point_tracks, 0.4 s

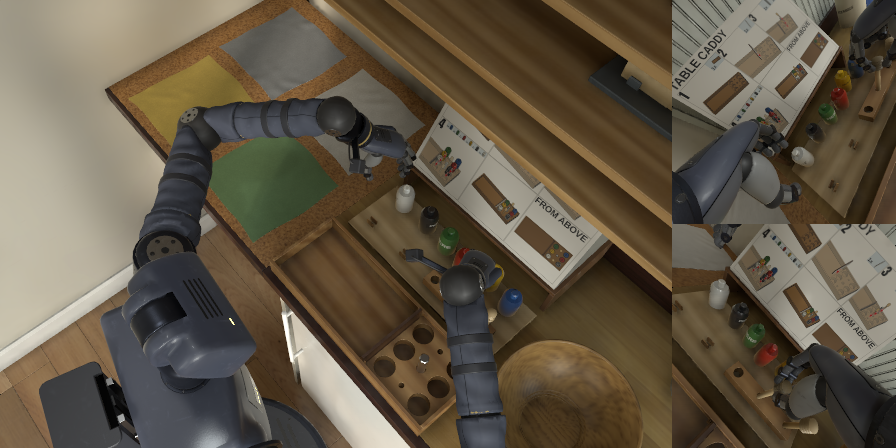R 257 120 1327, 0 50 87, 56 -72 42, 11, tips 15 34 124, 24 57 125, 6 61 125, -10 42 57, -22 41 52. L 107 -107 1391, 0 50 87, -98 17 -9, 55, tips 15 -12 124, 21 -81 125, 4 -81 125, -13 -82 122, -27 -84 109. Base. Camera 1332, 0 -50 -87
0: (473.6, 255.3, 1.223)
1: (459.0, 288.4, 1.321)
2: (466.3, 276.9, 1.334)
3: (0.015, 0.034, 0.124)
4: (0.024, 0.057, 0.125)
5: (0.006, 0.061, 0.125)
6: (-0.010, 0.042, 0.057)
7: (-0.022, 0.041, 0.052)
10: (389.4, 137.6, 1.287)
11: (368.3, 175.3, 1.388)
12: (402.8, 169.6, 1.395)
13: (0.015, -0.012, 0.124)
14: (0.021, -0.081, 0.125)
15: (0.004, -0.081, 0.125)
16: (-0.013, -0.082, 0.122)
17: (-0.027, -0.084, 0.109)
base: (0.000, 0.000, 0.000)

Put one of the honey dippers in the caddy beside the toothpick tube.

0: (475.0, 251.5, 1.197)
1: (461.3, 283.4, 1.297)
2: (466.2, 275.8, 1.306)
3: (0.017, 0.049, 0.119)
4: (0.022, 0.049, 0.123)
5: (0.006, 0.053, 0.121)
6: (-0.011, 0.042, 0.056)
7: (-0.022, 0.042, 0.051)
10: (389.5, 137.6, 1.287)
11: (368.2, 175.3, 1.387)
12: (402.8, 169.6, 1.395)
13: (0.015, -0.011, 0.124)
15: (0.004, -0.082, 0.125)
17: (-0.027, -0.083, 0.109)
